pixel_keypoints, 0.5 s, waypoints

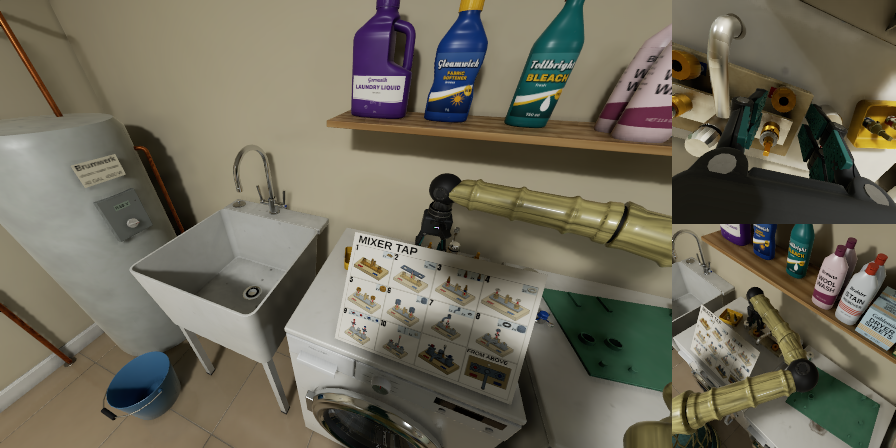R 309 93 786, 0 83 56, -95 -18 27, 53. Base. Camera 1476, 0 -83 -56

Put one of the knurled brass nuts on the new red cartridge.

R597507518600554515578546518 B500500500
